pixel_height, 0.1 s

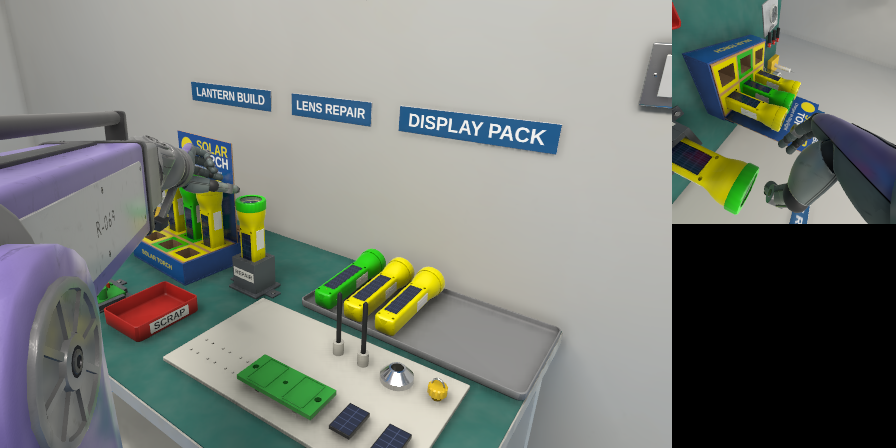R -208 271 867, 69 38 61, -66 0 75, 50, tips 15 15 122, 24 80 123, 6 80 123, -9 32 79, -18 32 70. Base. Camera 490, 1 37 93, 100 -2 0

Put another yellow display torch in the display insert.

R242179229492505507501t500499500i500500500m500500500r500500500l500500500 B500500500
